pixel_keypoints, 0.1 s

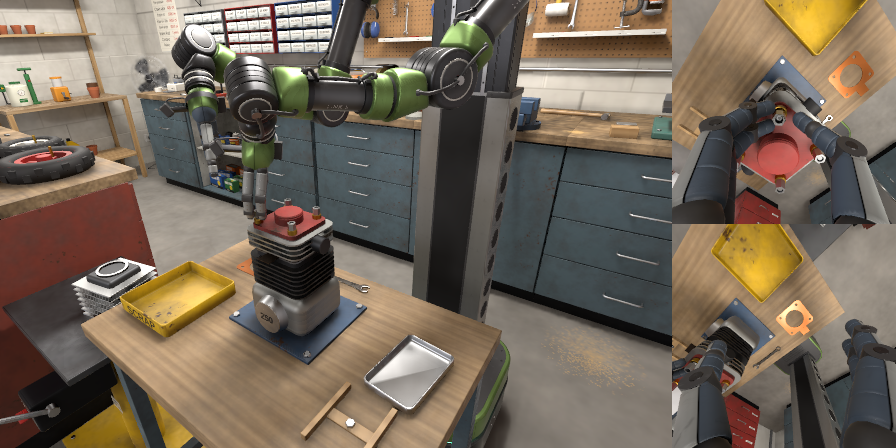R -273 -141 859, 4 90 44, -28 -41 87, 126, tips 0 -75 146, 12 74 147, -12 74 147. L -149 -30 743, -9 90 43, -1 -44 90, 19, tips 0 18 146, 12 -18 146, -12 -17 146. Base. Camera 549, -4 -90 -44

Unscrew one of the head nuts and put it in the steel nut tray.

R367321500377418500377392500i500500500m500500500 L422383500425468503420482496t500500500i500500500m500500500 B500500500
